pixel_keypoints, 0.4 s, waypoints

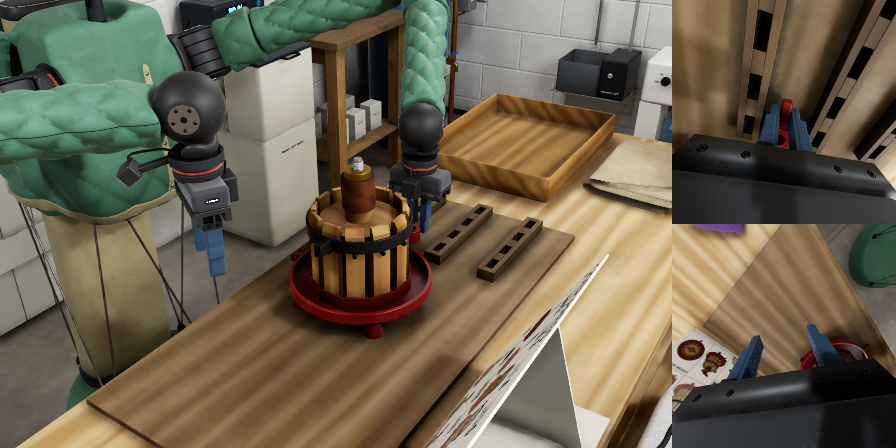R -171 40 990, 3 87 49, -41 -44 80, 62. L 166 0 1461, 4 87 49, 83 24 -50, 14. Camera 1629, -3 -87 -49

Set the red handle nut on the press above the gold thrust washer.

R362422500 L579317439583409443574406439
